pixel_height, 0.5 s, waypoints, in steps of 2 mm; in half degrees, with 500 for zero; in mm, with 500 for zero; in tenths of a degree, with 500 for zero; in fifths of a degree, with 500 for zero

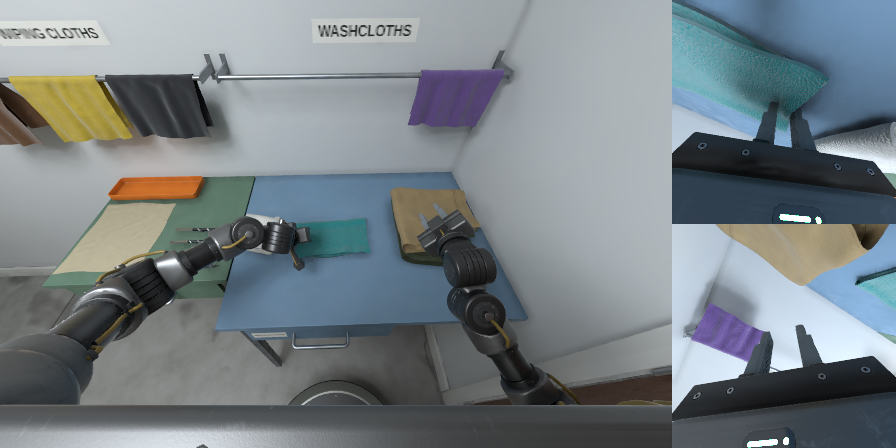R 252 482 434, -3 30 95, -73 65 -23, 33. L -121 668 490, 13 80 59, -97 22 -8, 19. Base. Head 0 50. Camera 1487, 0 77 64, 100 0 0

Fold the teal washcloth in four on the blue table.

R429213502 L301237408502500481488 B500500500
